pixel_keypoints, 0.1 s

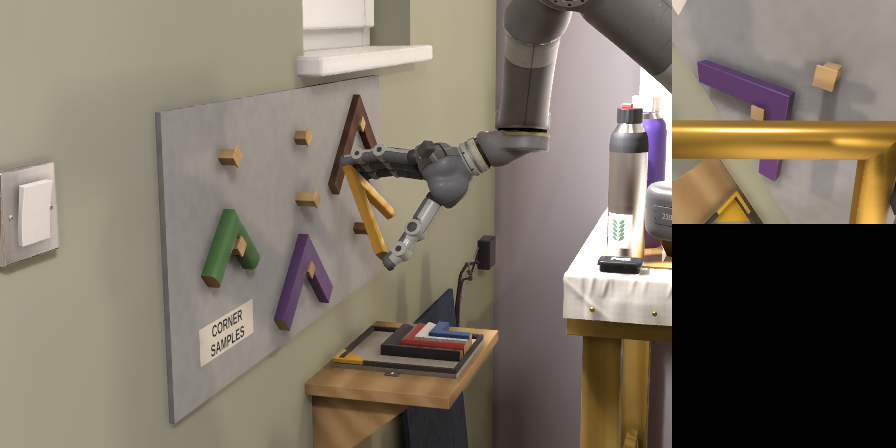R 63 -21 1830, -86 46 23, -28 -79 55, 152, tips 0 -101 170, 30 97 174, 0 98 173, -30 99 173. Camera 1517, -2 -98 -18

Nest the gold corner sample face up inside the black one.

R602440514568560514525448512t500515507i500494503m500493503r500488505
